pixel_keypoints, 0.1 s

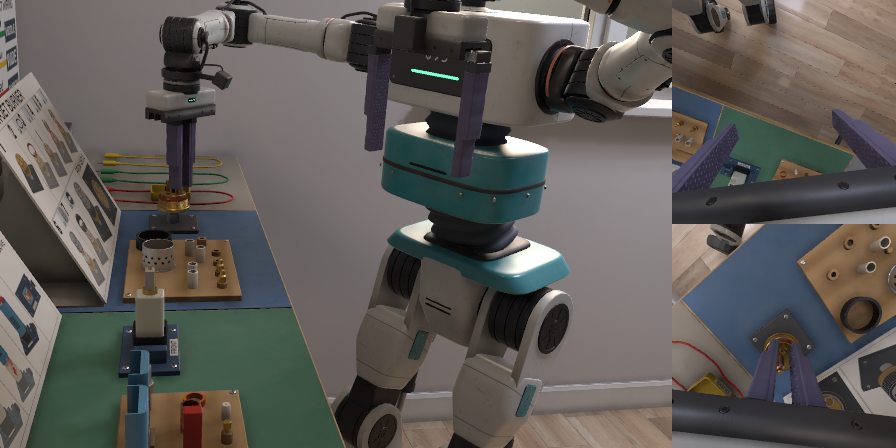R -283 -78 1368, -8 95 32, -54 23 -81, 16. L 96 -86 901, -8 95 32, 68 28 -67, 128. Base. Camera 1323, 8 -95 -32

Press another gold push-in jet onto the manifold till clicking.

R346335499353429501337435498 L589242500
